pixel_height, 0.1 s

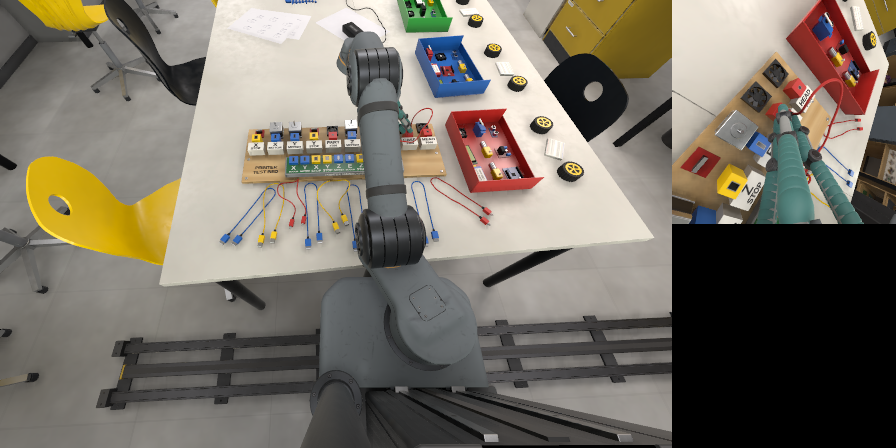R 233 632 680, 63 78 3, 78 -63 4, 14. Base. Head 0 63. Camera 699, 0 89 46, 100 0 0

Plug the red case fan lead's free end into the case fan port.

R405129056499501502486 B500500500
